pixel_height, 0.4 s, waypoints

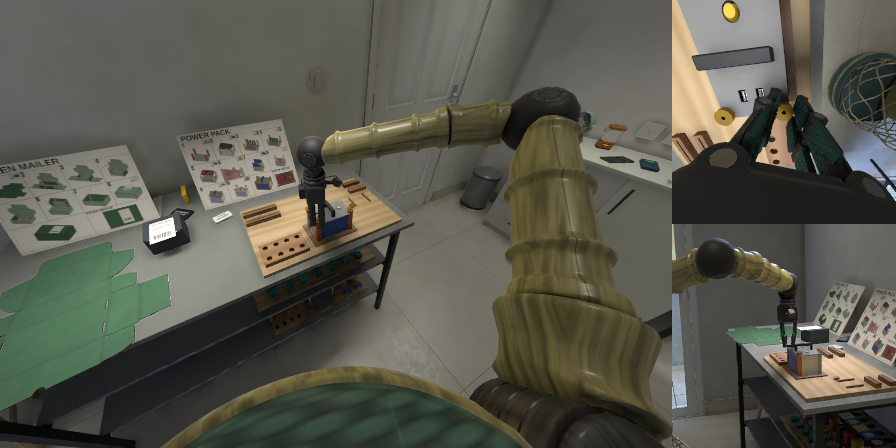R -63 493 569, 0 100 0, 9 0 -100, 19. Camera 619, 0 67 74, 100 0 0

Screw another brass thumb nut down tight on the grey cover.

R316217125500500500513
